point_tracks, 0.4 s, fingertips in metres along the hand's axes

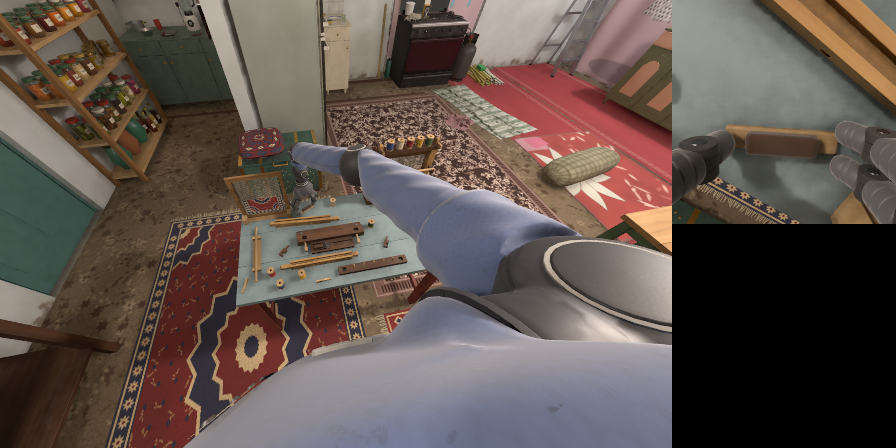R -170 -98 1274, 0 59 81, -75 53 -39, 79, tips 0 -51 177, 15 51 178, -15 50 178. Base. Head -23 53. Camera 998, 0 -59 -81
0: (302.5, 190.8, 1.177)
1: (312.0, 201.4, 1.293)
2: (297.9, 210.2, 1.255)
3 thumb: (0.000, -0.051, 0.177)
4 index: (0.015, 0.051, 0.178)
5 middle: (-0.015, 0.050, 0.178)
base: (0.000, 0.000, 0.000)
head: (-0.407, 0.933)

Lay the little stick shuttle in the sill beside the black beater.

0: (302.6, 190.9, 1.178)
1: (311.3, 202.0, 1.292)
2: (298.7, 209.8, 1.257)
3 thumb: (0.000, -0.047, 0.177)
4 index: (0.015, 0.046, 0.178)
5 middle: (-0.015, 0.046, 0.178)
head: (-0.405, 0.933)
